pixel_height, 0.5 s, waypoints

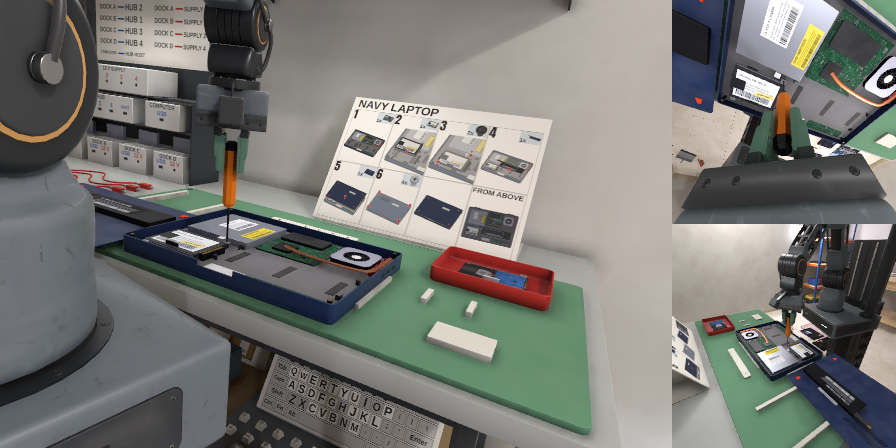R -141 107 652, 0 100 1, 99 0 14, 18. Base. Camera 257, 3 27 96, 99 -12 0

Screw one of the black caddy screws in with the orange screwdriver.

R230158154500492500491 B500500500
